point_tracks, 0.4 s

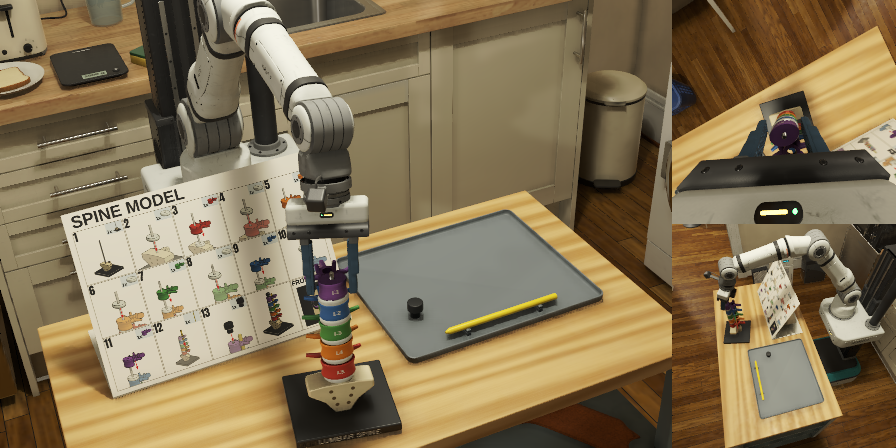R -6 84 1350, 6 96 27, -100 4 5, 48. Base. Camera 1893, -6 -84 -54
0: (326.0, 199.8, 1.318)
1: (355.3, 282.3, 1.349)
2: (306.7, 284.2, 1.352)
base: (0.000, 0.000, 0.000)

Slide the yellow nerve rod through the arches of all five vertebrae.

0: (329.4, 150.4, 1.336)
1: (351.9, 233.1, 1.367)
2: (316.7, 234.6, 1.370)
